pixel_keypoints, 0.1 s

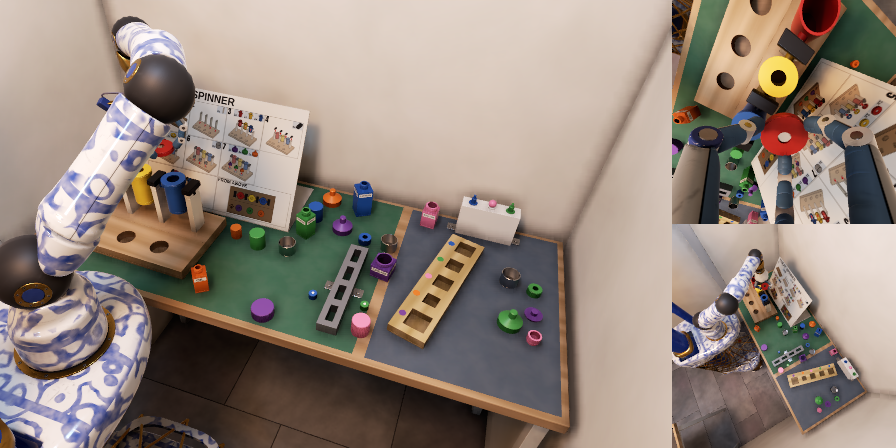R -399 -180 1125, -3 71 70, 28 -66 69, 50, tips 0 -33 146, 29 17 146, -28 17 146. Base. Camera 838, 5 -75 -66

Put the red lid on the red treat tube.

R313311499319391504332371495t500504499i493496498m507497498 B500517499
